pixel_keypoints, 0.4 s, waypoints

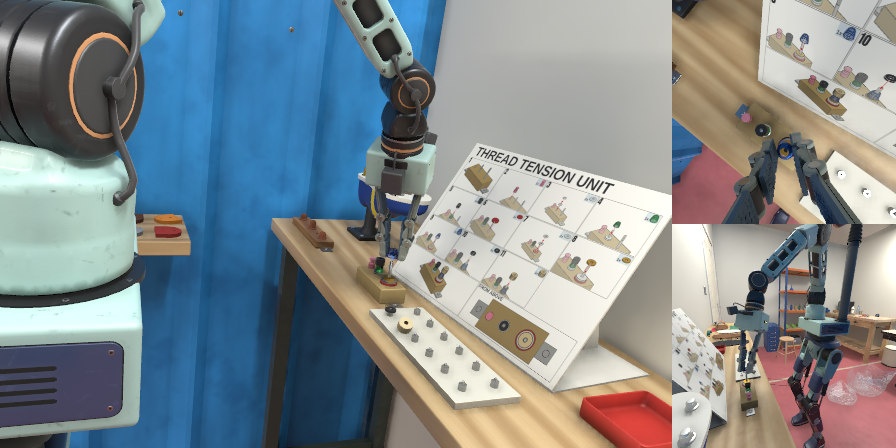R 98 36 952, 0 83 56, 93 20 -29, 19. Base. Camera 372, 12 -96 -27

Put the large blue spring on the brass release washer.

R561445502551535499562538505 B500500500
